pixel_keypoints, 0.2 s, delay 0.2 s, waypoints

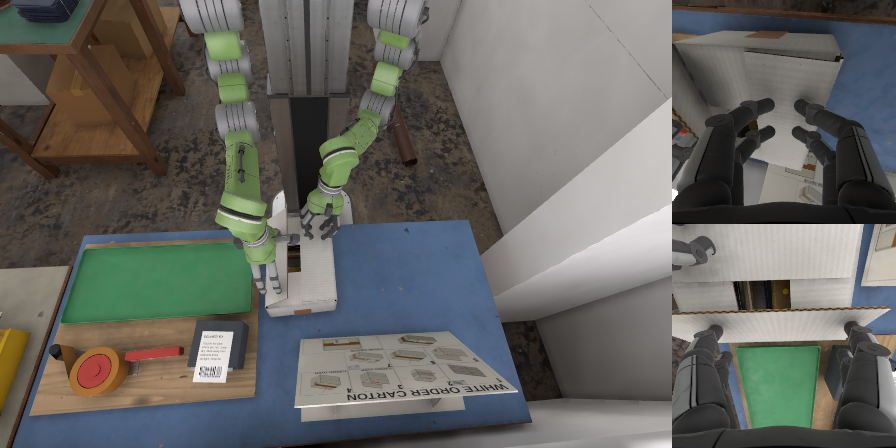R -166 96 793, 3 47 88, 8 88 -47, 126, tips 18 -76 146, 18 75 146, -18 74 147, -18 -74 147. L -54 20 878, -24 70 67, 96 6 29, 21, tips 18 18 146, 18 -18 146, -18 -18 146, -18 18 147. Base. Camera 1713, 5 -47 -88

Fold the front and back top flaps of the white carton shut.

R438533540444525530444599538t501504501i500498501m500500500r500499500 L489463509488511509471509506t500504503i500499500m500500500r500500500 B500500500
